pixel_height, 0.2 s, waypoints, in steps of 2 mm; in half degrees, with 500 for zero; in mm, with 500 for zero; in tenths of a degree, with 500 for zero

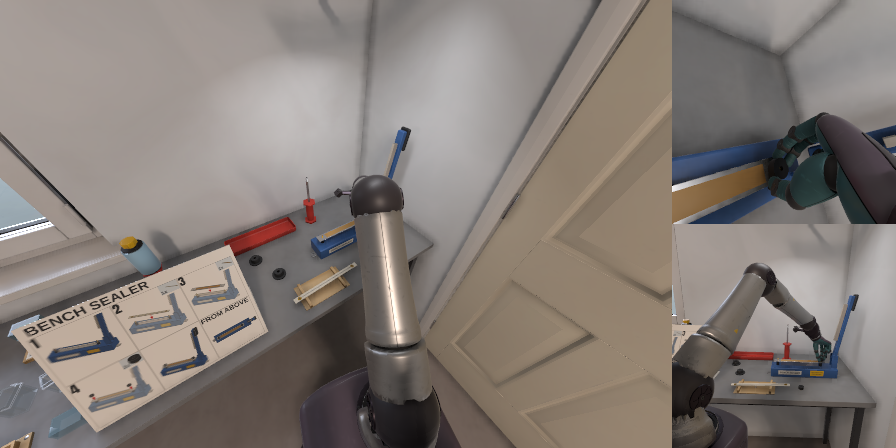R 137 626 756, 17 98 -4, 18 0 98, 18, tips 15 29 125, 24 62 126, 6 62 126, -10 40 65, -21 40 59. Base. Camera 1461, 0 67 74, 100 0 0

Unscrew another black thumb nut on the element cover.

R366213417500438501483t503524492i498488496m500490496r500500494l501501495 B499500500
